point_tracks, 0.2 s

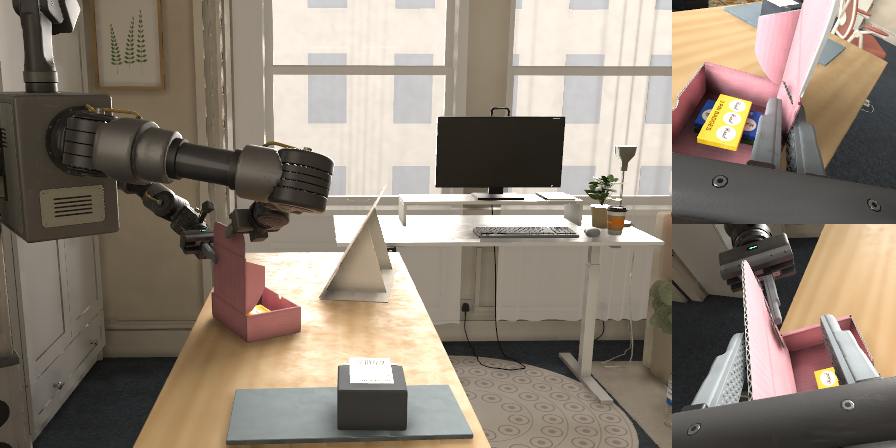R -220 20 1656, -44 28 85, 88 -5 47, 59. L -295 85 1746, 52 42 -74, -84 7 -54, 6. Base. Camera 603, 0 -98 -20
0: (259.3, 216.5, 1.554)
1: (225.8, 232.3, 1.638)
2: (257.5, 230.3, 1.675)
10: (199.0, 236.0, 1.836)
11: (212.0, 257.5, 1.739)
12: (221.7, 256.5, 1.753)
base: (0.000, 0.000, 0.000)

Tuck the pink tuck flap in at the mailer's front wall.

0: (244.7, 202.3, 1.593)
1: (218.1, 227.8, 1.677)
2: (250.1, 225.4, 1.708)
10: (199.6, 235.9, 1.837)
11: (213.6, 257.3, 1.742)
12: (221.0, 256.6, 1.753)
